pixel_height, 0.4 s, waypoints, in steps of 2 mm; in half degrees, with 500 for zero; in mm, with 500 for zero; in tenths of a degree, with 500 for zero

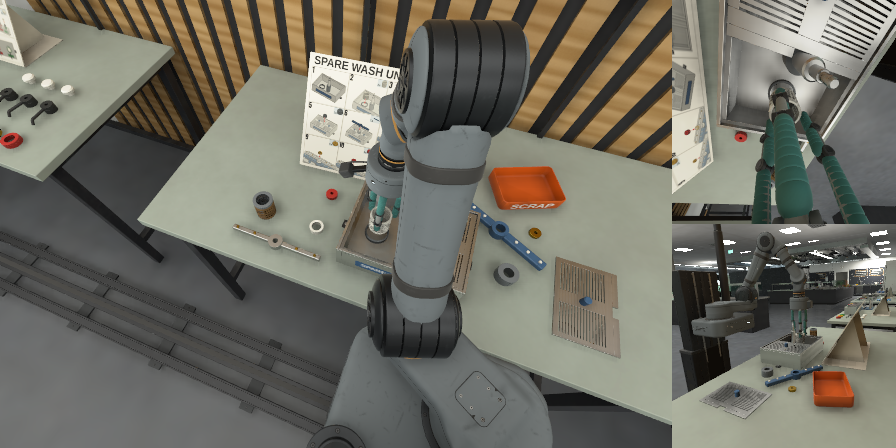R 108 657 398, 0 100 0, 63 0 -78, 50. Base. Camera 1579, 0 87 49, 100 0 0

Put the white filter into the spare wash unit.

R380217455500500500491 B500500500
